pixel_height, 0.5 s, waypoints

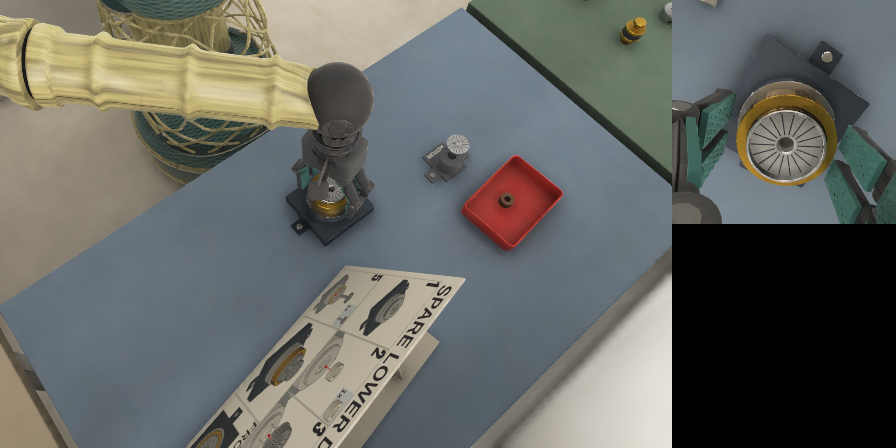R 21 711 359, 0 100 0, -83 0 57, 82. Camera 776, 3 92 39, 100 -4 0

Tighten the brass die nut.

R331188064500383500500
